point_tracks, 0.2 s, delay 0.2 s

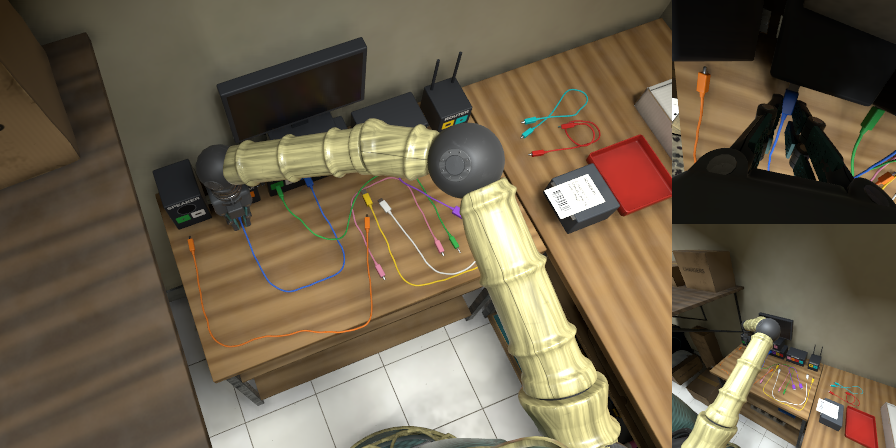R -221 -18 1369, 2 39 92, 93 -35 13, 15. Camera 1320, -1 -38 -92
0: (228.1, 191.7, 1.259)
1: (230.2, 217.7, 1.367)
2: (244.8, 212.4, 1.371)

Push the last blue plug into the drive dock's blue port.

0: (225.7, 185.2, 1.264)
1: (230.6, 209.5, 1.374)
2: (239.0, 206.5, 1.377)
